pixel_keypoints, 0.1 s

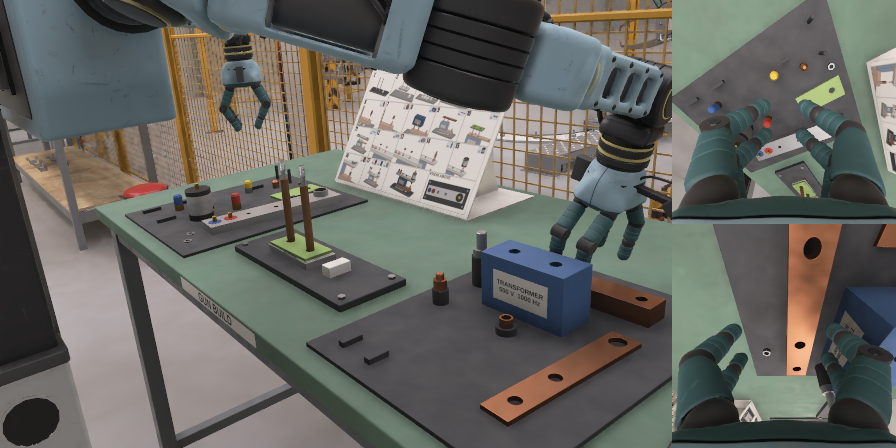R 331 41 792, -6 86 51, -80 26 -54, 87, tips 19 -52 131, 19 51 131, -19 51 131, -19 -51 131. L -192 -222 1328, 9 94 33, 99 -12 6, 28, tips 19 22 131, 19 -22 131, -19 -22 131, -19 22 131. Base. Camera 381, -9 -94 -33

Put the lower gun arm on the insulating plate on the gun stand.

R777422501774527502725564499t500500499i500500500m500500500r500500500 L404264500422346500401349500t500500500i500500500m500499500r500500501 B500500500
